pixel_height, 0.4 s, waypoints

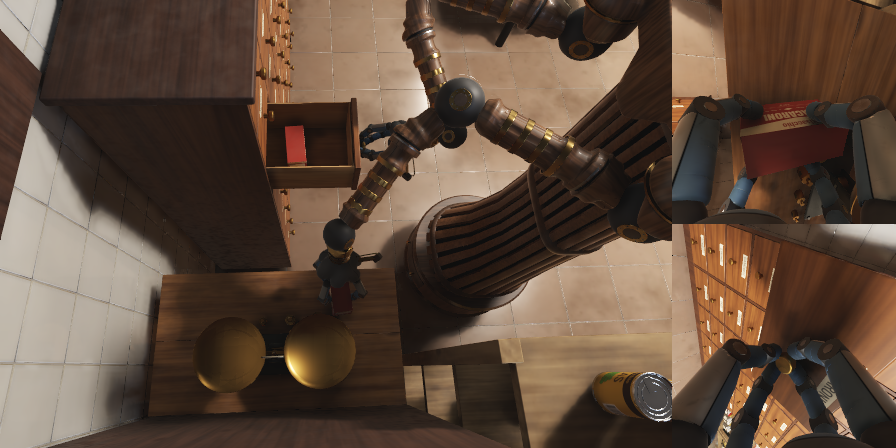R 133 1128 666, -82 54 16, -43 -78 45, 17, tips 0 -17 178, 19 0 178, 0 19 178, -18 0 178. L 59 1233 236, 5 96 -28, 80 -21 -57, 83, tips 0 52 178, 50 2 178, -2 -51 178, -51 -2 178. Camera 1313, 4 94 34, 100 -4 0

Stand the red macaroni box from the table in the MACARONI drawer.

R364145188500500500485t500520488i472499482m498473483r527500482 L340263165500499500485t500491498i490495498m504511497r511507497
